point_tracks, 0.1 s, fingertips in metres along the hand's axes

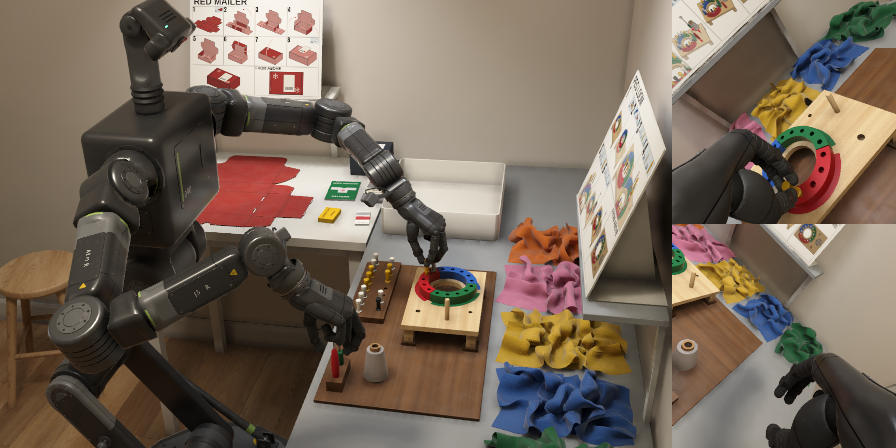R -4 208 1403, 5 89 46, 100 -2 -7, 30, tips 15 24 124, 23 69 126, 6 69 125, -10 40 66, -21 39 59. L 202 80 1827, 7 90 42, -87 -15 47, 1, tips 15 -38 124, 24 -52 125, 5 -56 125, -10 -43 56, -22 -41 51. Base. Camera 1039, -5 -89 -46
0: (329.0, 284.3, 1.348)
1: (318.2, 344.0, 1.405)
2: (347.1, 343.8, 1.401)
3 thumb: (0.015, 0.024, 0.124)
4 index: (0.023, 0.069, 0.126)
5 middle: (0.006, 0.069, 0.125)
6 ring: (-0.010, 0.040, 0.066)
7 little: (-0.021, 0.039, 0.059)
10: (423.9, 209.8, 1.776)
11: (420.8, 257.9, 1.832)
12: (429.6, 259.5, 1.822)
13 thumb: (0.015, -0.038, 0.124)
14 index: (0.024, -0.052, 0.125)
15 middle: (0.005, -0.056, 0.125)
16 ring: (-0.010, -0.043, 0.056)
17 little: (-0.022, -0.041, 0.051)
base: (0.000, 0.000, 0.000)

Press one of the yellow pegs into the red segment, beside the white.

0: (329.1, 284.2, 1.348)
1: (318.3, 344.0, 1.405)
2: (347.0, 343.7, 1.401)
7 little: (-0.022, 0.039, 0.059)
10: (423.3, 213.7, 1.782)
11: (420.4, 261.5, 1.837)
12: (428.6, 263.0, 1.828)
13 thumb: (0.016, -0.057, 0.116)
14 index: (0.022, -0.043, 0.120)
15 middle: (0.005, -0.046, 0.120)
16 ring: (-0.011, -0.043, 0.056)
